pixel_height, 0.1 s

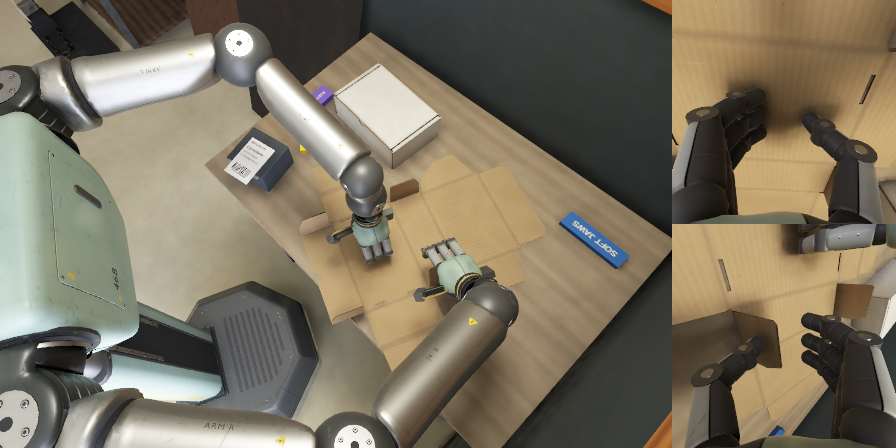R 126 890 286, -21 79 58, -27 -61 74, 38, tips 0 -29 145, 23 26 146, 0 26 146, -23 26 146. L -22 947 364, 0 100 -1, -34 1 94, 38, tips 0 29 145, 23 -27 147, 0 -26 147, -23 -26 147. Base. Camera 967, -10 91 40, 99 11 0

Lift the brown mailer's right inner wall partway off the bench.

R447279077497500499499t500501500i500500500m500500500r500500500 L370243004501500500499t500497500i500500502m500497501r500500501 B500500500
